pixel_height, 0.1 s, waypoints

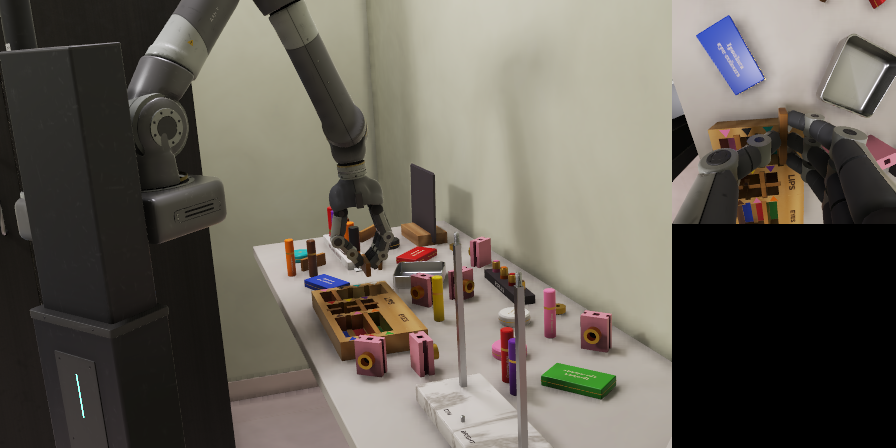R 22 496 1677, 7 100 1, 99 -8 10, 4, tips 0 -15 175, 30 11 178, 0 12 178, -30 14 178. Base. Camera 593, -2 24 97, 100 8 0

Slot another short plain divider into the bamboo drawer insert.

R366263092500499501496t500518492i500490496m500490496r500492497 B500500500
